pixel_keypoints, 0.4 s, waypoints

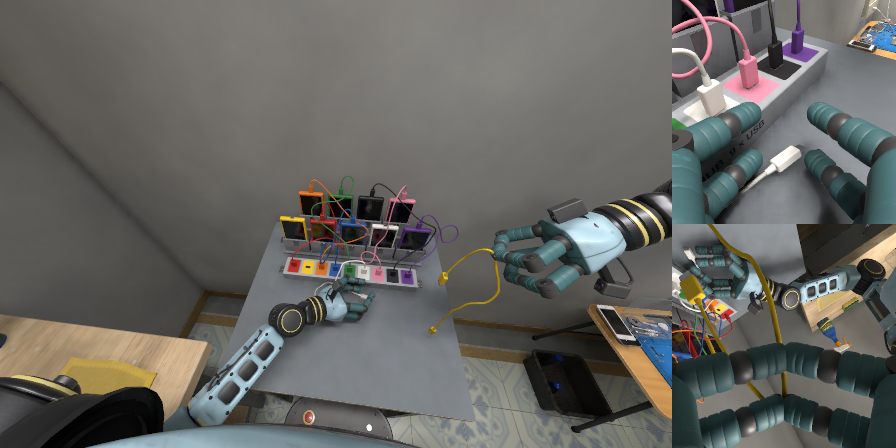R 234 68 336, -80 45 41, -32 27 -91, 0, tips 19 -3 107, 19 5 108, -19 5 108, -19 -5 108. L 74 189 615, 83 -10 55, 46 66 -59, 28, tips 19 22 131, 19 -22 131, -19 -23 131, -19 23 131. Base. Camera 624, 0 -67 -74

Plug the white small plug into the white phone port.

R755515500t500516483i500477471m500477470r500524470 L489620500530610504522592496i500500500m500499500r500501500
